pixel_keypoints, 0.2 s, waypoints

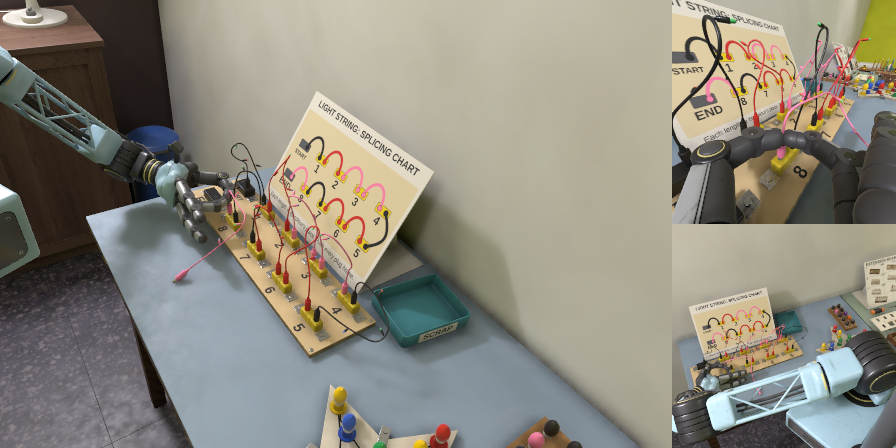R -248 -55 1138, 93 35 -12, -31 57 -76, 0, tips 0 -12 158, 30 118 163, 0 8 161, -30 113 166. Base. Camera 751, 9 -79 -61

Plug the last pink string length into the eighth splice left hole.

R347436499395459500391466500t500502499i500500500m500495497r500500500
